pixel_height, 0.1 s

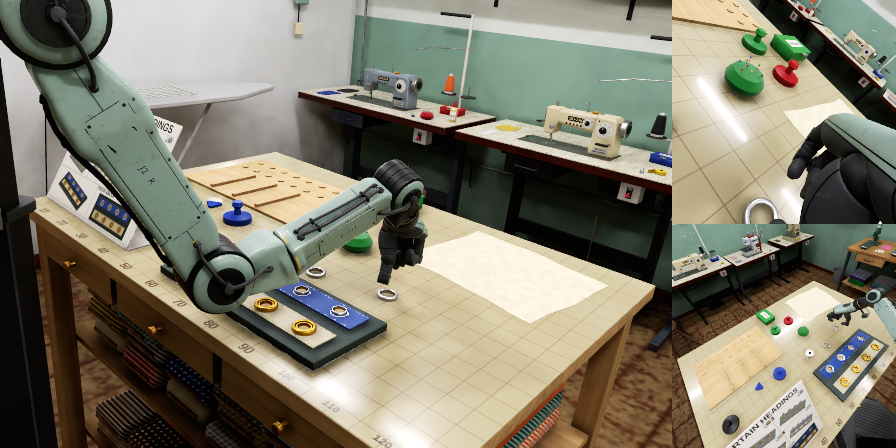R 152 550 1102, -2 100 0, 38 1 92, 29, tips 22 23 129, 22 90 131, 8 53 90, -13 48 80. Base. Camera 595, 3 37 93, 100 -7 0

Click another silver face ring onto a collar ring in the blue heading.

R392276042500500499501i500500500m499500500r500500500 B500500500
